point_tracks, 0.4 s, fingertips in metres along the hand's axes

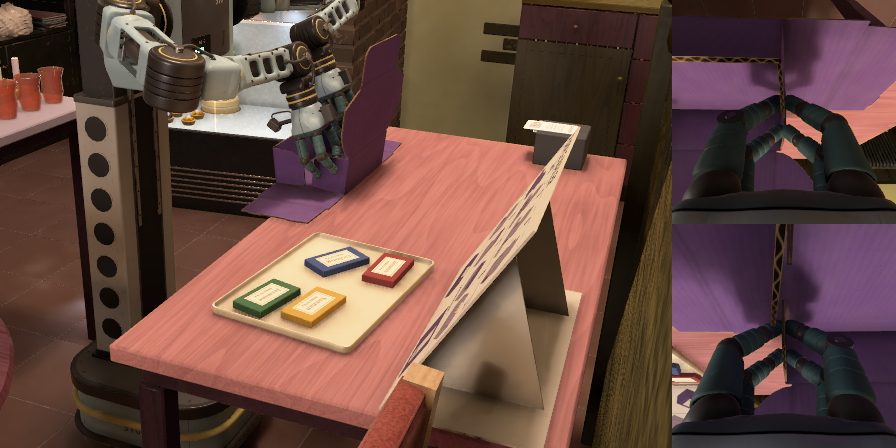R -19 -108 1628, 31 92 25, 37 -36 86, 0, tips 18 -7 129, 19 7 129, -19 7 128, -19 -5 129. L 28 -214 1833, 39 90 21, 37 -35 86, 0, tips 19 6 130, 19 -7 131, -19 -6 130, -19 4 129. Base. Camera 1366, 3 -92 -39
0: (305.8, 111.0, 1.599)
1: (323.5, 170.1, 1.619)
2: (327.3, 167.0, 1.637)
3 thumb: (0.018, -0.007, 0.129)
4 index: (0.019, 0.007, 0.129)
5 middle: (-0.019, 0.007, 0.128)
6 ring: (-0.019, -0.005, 0.129)
10: (326.8, 76.7, 1.809)
11: (349.2, 125.9, 1.842)
12: (346.0, 128.2, 1.825)
13 thumb: (0.019, 0.006, 0.130)
14 index: (0.019, -0.007, 0.131)
15 middle: (-0.019, -0.006, 0.130)
16 ring: (-0.019, 0.004, 0.129)
base: (0.000, 0.000, 0.000)

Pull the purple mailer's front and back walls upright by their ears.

0: (306.9, 113.6, 1.600)
1: (322.4, 173.1, 1.623)
2: (326.2, 170.1, 1.640)
3 thumb: (0.019, 0.007, 0.121)
4 index: (0.019, -0.015, 0.115)
5 middle: (-0.019, -0.016, 0.115)
6 ring: (-0.019, 0.021, 0.113)
10: (334.9, 79.4, 1.804)
11: (351.9, 130.3, 1.843)
12: (348.8, 132.6, 1.826)
13 thumb: (0.019, -0.008, 0.123)
14 index: (0.019, 0.014, 0.118)
15 middle: (-0.019, 0.014, 0.118)
16 ring: (-0.019, -0.014, 0.118)
